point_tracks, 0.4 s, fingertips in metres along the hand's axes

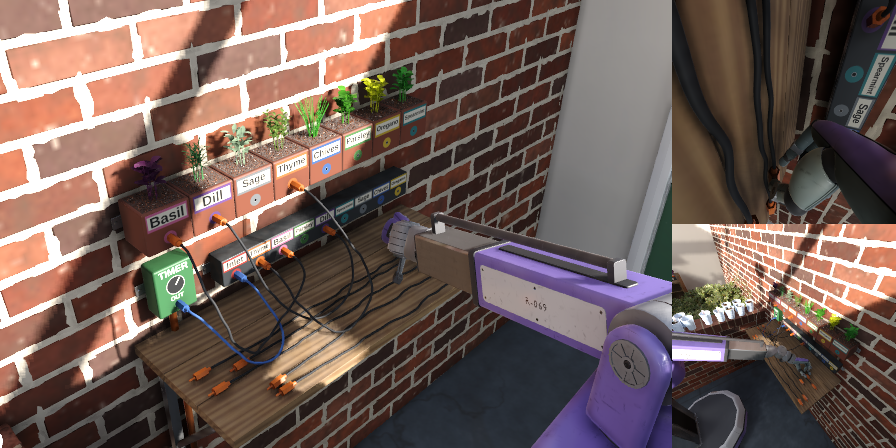R 181 46 1566, 60 19 78, -70 -35 63, 7, tips 15 29 122, 15 66 123, 7 37 86, -9 32 79, -18 32 70. Base. Camera 878, 0 -85 -53
0: (383.4, 233.0, 1.473)
1: (415.0, 244.1, 1.558)
2: (406.4, 240.0, 1.575)
3 thumb: (0.015, 0.029, 0.122)
4 index: (0.015, 0.066, 0.123)
5 middle: (0.007, 0.037, 0.086)
6 ring: (-0.009, 0.032, 0.079)
7 little: (-0.018, 0.032, 0.070)
base: (0.000, 0.000, 0.000)

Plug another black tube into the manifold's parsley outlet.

0: (380.1, 231.8, 1.480)
1: (411.7, 243.0, 1.565)
2: (403.2, 238.9, 1.581)
6 ring: (-0.009, 0.032, 0.078)
7 little: (-0.017, 0.032, 0.070)
